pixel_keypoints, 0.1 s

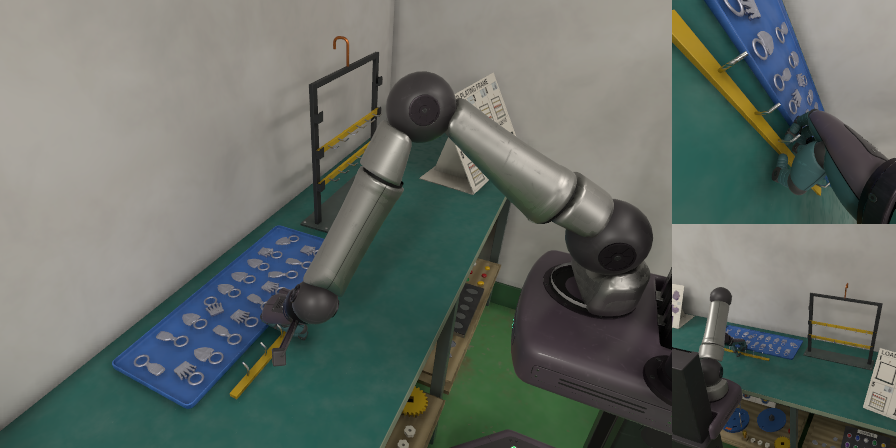R -96 226 987, 21 56 80, -87 -26 41, 5, tips 17 31 105, 19 59 106, 6 43 73, -10 40 65, -21 39 58. Base. Camera 1496, -1 -84 -54

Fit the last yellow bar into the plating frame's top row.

R435625500457662501451658499t502515494i502487493m500500497r500500497l501500498 B500500500
